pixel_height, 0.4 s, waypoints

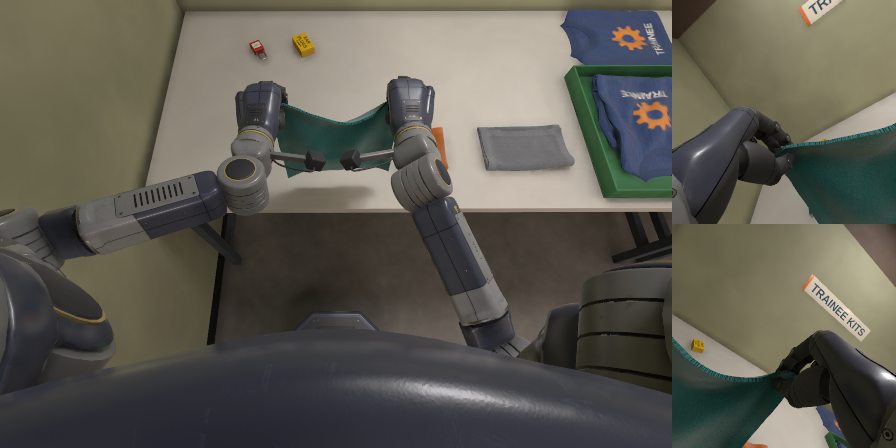R 109 510 445, 0 77 63, 0 -63 77, 0, tips 16 44 123, 19 58 126, 4 57 125, -12 51 122, -27 53 109. L -108 518 443, 7 78 62, 4 62 -78, 0, tips 17 -44 122, 23 -58 126, 4 -55 125, -13 -52 122, -27 -53 109. Base. Head 0 69. Camera 855, 0 93 36, 100 0 0

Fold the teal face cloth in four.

R391104343501500500500t502522489i500482493m500493497r500501500l500501500 L278105341503498508500t501479490i497516494m500506497r500499500l500500500 B500500500
